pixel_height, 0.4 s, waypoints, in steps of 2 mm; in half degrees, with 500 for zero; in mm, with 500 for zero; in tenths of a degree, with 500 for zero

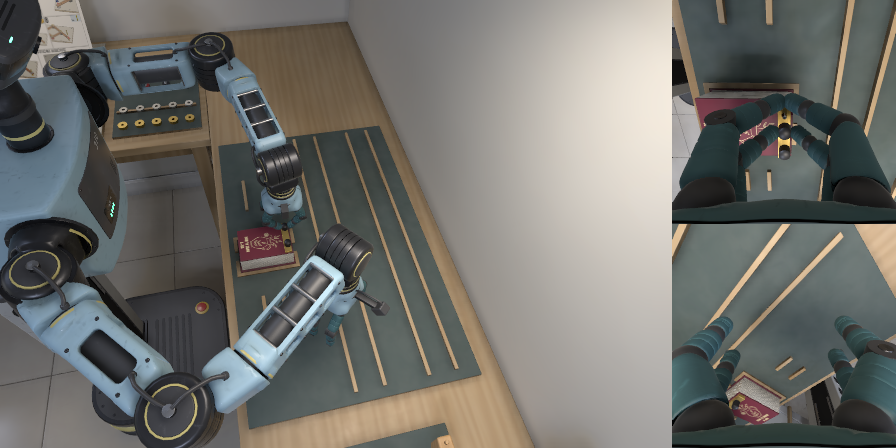R 40 780 343, 0 100 0, -53 0 -85, 93, tips 19 -55 131, 19 55 131, -19 55 131, -19 -55 131. L -84 814 588, -4 98 17, 97 0 23, 0, tips 19 7 129, 19 -6 128, -19 -12 130, -19 14 130. Base. Camera 1711, 4 82 58, 100 -5 0

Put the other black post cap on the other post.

R337311466500500500499i500500500m500500500r500500500 L281213447t500499499i500502499m500509496r500491496 B500500500
